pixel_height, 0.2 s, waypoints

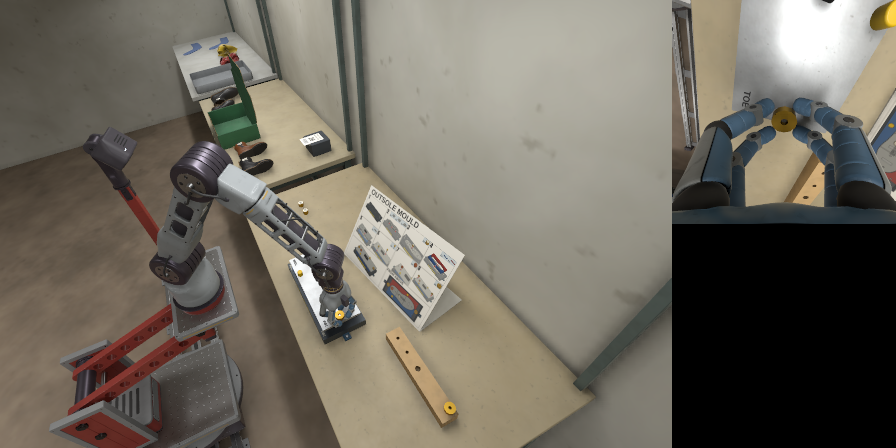R -94 953 575, 2 100 -2, 73 0 68, 20, tips 19 -18 146, 18 18 146, -18 18 146, -18 -18 146. Base. Camera 1035, -8 69 72, 99 11 0

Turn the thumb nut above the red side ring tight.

R339314082499440501501t500500500i500500500m500500500r500500500 B500500500
